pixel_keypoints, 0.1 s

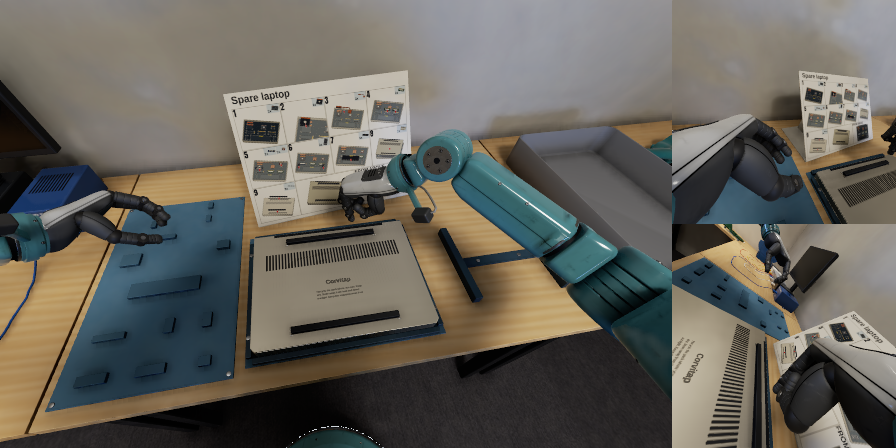R 35 -15 569, -13 59 80, -93 -36 11, 0, tips 21 44 80, 17 48 125, 6 44 75. L -309 6 473, 75 32 57, 16 76 -63, 30, tips 15 -25 124, 21 -70 125, 4 -69 125. Base. Camera 530, 0 -63 -77

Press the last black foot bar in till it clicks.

R562419463548488469538483469t500501501i500500500m500500500 L230466500t500500500i500499500m500500500 B500500500
